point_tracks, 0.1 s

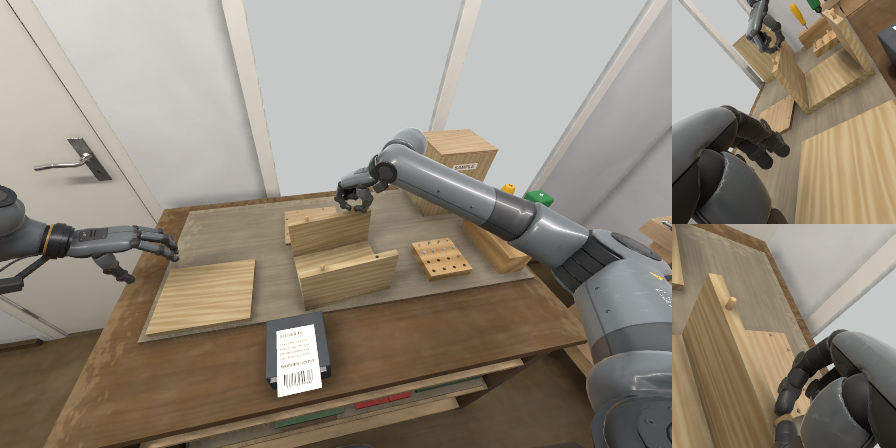R 44 -39 661, 0 73 68, -82 -39 42, 0, tips 16 34 108, 24 53 108, 6 45 63, -14 43 56. L -413 93 550, 22 62 76, -84 52 -18, 85, tips 17 4 123, 28 -97 125, 6 -98 125, -17 -97 122. Base. Head -8 43. Camera 575, 0 -73 -68
0: (353.6, 169.1, 0.579)
1: (354.5, 209.9, 0.657)
2: (348.2, 207.2, 0.665)
3: (0.016, 0.034, 0.108)
4: (0.024, 0.053, 0.108)
5: (0.006, 0.045, 0.063)
6: (-0.014, 0.043, 0.056)
10: (98.9, 233.3, 0.459)
11: (126.5, 277.9, 0.540)
12: (172.3, 252.1, 0.559)
13: (0.017, 0.004, 0.123)
14: (0.028, -0.097, 0.125)
15: (0.006, -0.098, 0.125)
16: (-0.017, -0.097, 0.122)
base: (0.000, 0.000, 0.000)
head: (-0.137, 0.749)

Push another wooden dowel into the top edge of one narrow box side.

0: (353.3, 172.3, 0.585)
1: (354.4, 212.6, 0.662)
2: (348.0, 209.9, 0.670)
3: (0.019, 0.047, 0.102)
4: (0.023, 0.042, 0.102)
6: (-0.013, 0.043, 0.056)
10: (99.2, 233.2, 0.460)
11: (126.9, 277.7, 0.541)
12: (172.4, 252.1, 0.559)
13: (0.017, 0.003, 0.123)
16: (-0.017, -0.097, 0.121)
